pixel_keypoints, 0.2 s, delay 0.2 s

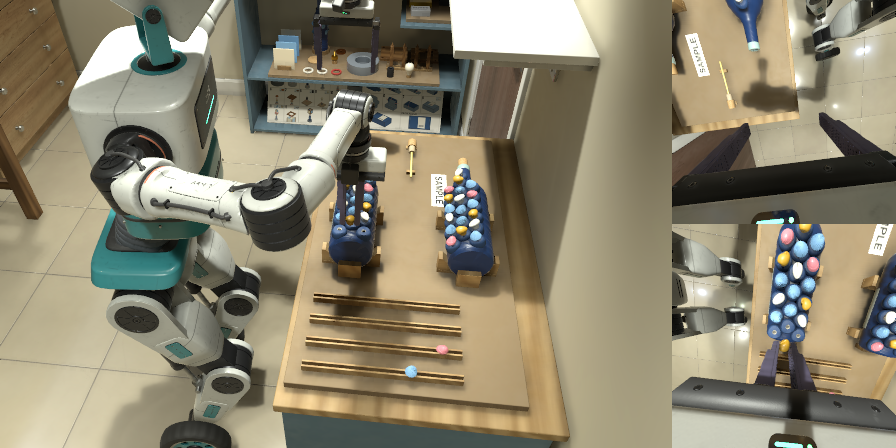R 29 -14 1174, 0 72 69, 99 7 -7, 18. L 27 -414 1489, 0 72 70, -99 -7 8, 128. Base. Camera 988, 0 -72 -69

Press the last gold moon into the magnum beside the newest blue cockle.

R516419513510485512520486513 L510197500481260500537265500 B500500500
